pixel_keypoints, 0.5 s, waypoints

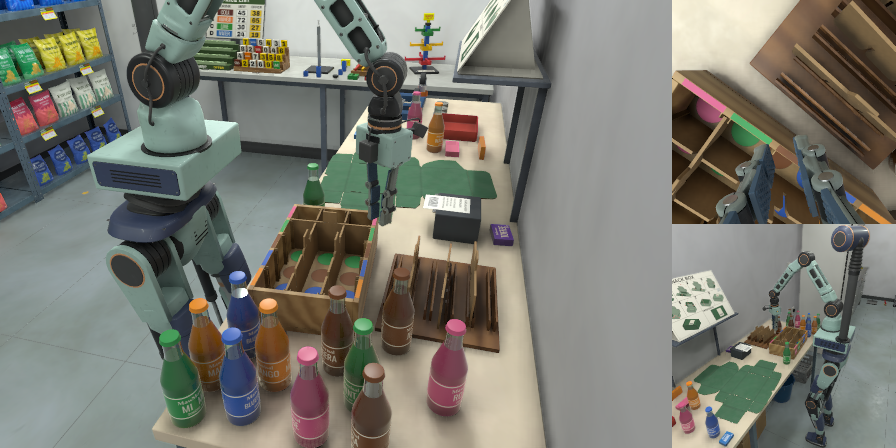R 91 -25 980, 0 86 52, 66 39 -64, 22. Base. Camera 655, 0 -86 -52

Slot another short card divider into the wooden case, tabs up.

R586423447570503442591508460 B500500500
